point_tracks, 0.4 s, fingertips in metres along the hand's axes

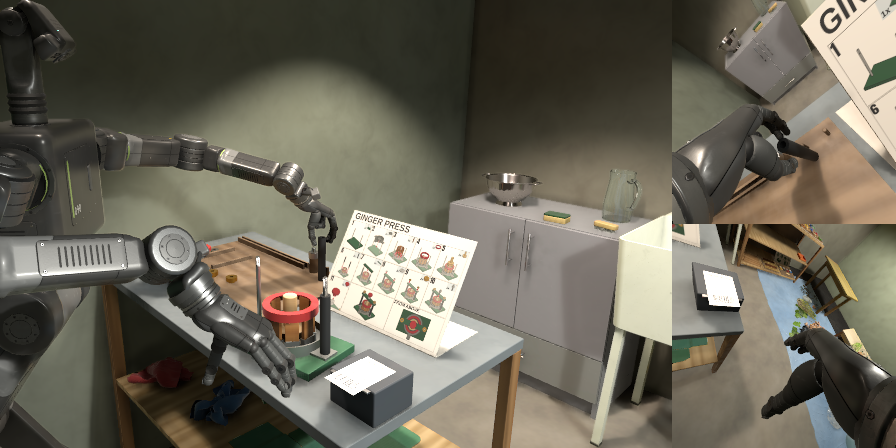R -130 228 799, -1 96 28, 100 2 -4, 96, tips 15 -12 123, 21 106 124, 4 106 125, -13 107 122, -28 104 102. L -42 48 1611, -1 96 28, -78 17 -60, 38, tips 15 -20 124, 23 -73 125, 7 -73 126, -10 -40 66, -21 -39 59. Base. Camera 1434, 1 -96 -28
0: (243.9, 303.0, 0.765)
1: (207.7, 376.6, 0.801)
2: (286.1, 379.2, 0.797)
3 thumb: (0.015, -0.012, 0.123)
4 index: (0.021, 0.106, 0.124)
5 middle: (0.004, 0.106, 0.125)
6 ring: (-0.013, 0.107, 0.122)
7 little: (-0.028, 0.104, 0.102)
10: (320.9, 199.7, 1.577)
11: (313.0, 240.9, 1.593)
12: (328.5, 237.2, 1.628)
13 thumb: (0.015, -0.020, 0.124)
14 index: (0.023, -0.073, 0.125)
15 middle: (0.007, -0.073, 0.126)
16 ring: (-0.010, -0.040, 0.066)
17 little: (-0.021, -0.039, 0.059)
base: (0.000, 0.000, 0.000)

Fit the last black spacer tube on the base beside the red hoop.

0: (243.9, 303.0, 0.765)
1: (207.7, 376.6, 0.801)
2: (286.0, 379.3, 0.797)
10: (320.7, 202.3, 1.580)
11: (313.1, 243.5, 1.596)
12: (328.5, 239.7, 1.631)
13 thumb: (0.014, -0.020, 0.124)
15 middle: (0.007, -0.074, 0.126)
